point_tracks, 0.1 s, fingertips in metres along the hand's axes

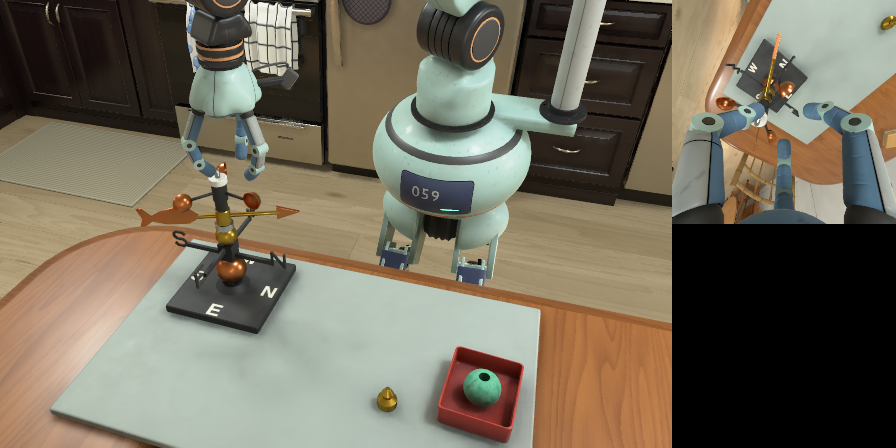R -148 -88 855, 0 81 58, -17 58 -80, 51, tips 0 -34 146, 29 17 146, -30 17 146. Base. Camera 720, -1 -81 -59
0: (223.4, 83.1, 0.785)
1: (240.1, 150.2, 0.884)
2: (224.8, 174.7, 0.826)
3 thumb: (0.000, -0.034, 0.146)
4 index: (0.029, 0.017, 0.146)
5 middle: (-0.030, 0.017, 0.146)
base: (0.000, 0.000, 0.000)

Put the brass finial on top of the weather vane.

0: (242.7, 105.3, 0.775)
1: (253.7, 170.4, 0.875)
2: (247.2, 197.1, 0.816)
3 thumb: (0.000, -0.035, 0.146)
4 index: (0.029, 0.017, 0.147)
5 middle: (-0.030, 0.018, 0.146)
